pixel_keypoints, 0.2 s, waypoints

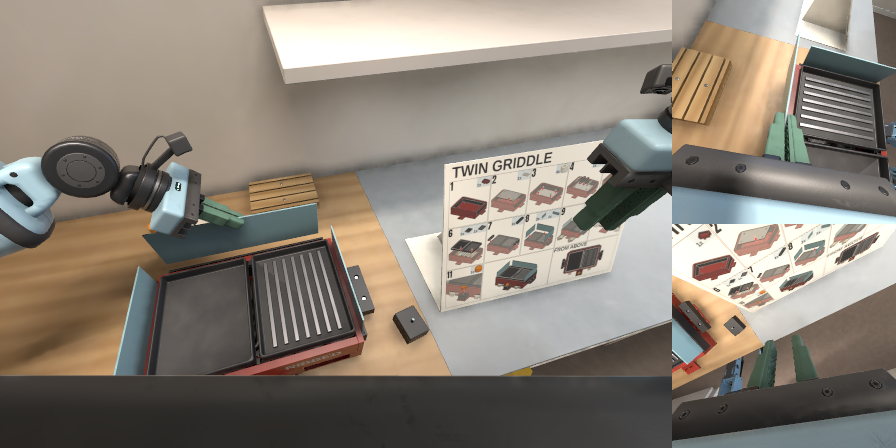R 327 -7 337, 0 63 77, 100 0 0, 21. L -181 -7 484, 67 32 67, 27 74 -62, 2. Base. Head 0 50. Camera 547, 0 -64 -77

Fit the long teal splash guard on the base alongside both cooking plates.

R857362498744491499776491499 L326454487399501494399490488 B500500500 E500500
